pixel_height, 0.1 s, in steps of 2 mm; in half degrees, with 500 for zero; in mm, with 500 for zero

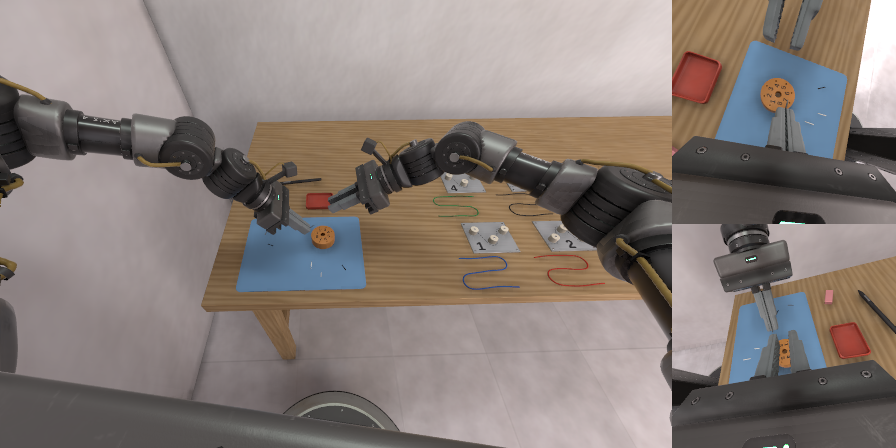R -4 438 426, -85 53 -5, -5 0 100, 14. L -76 487 396, 59 80 3, 11 -5 -99, 1. Camera 1360, 0 77 64, 100 0 0

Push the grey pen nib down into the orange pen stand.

R327203459500500500500 L307220437506504472499
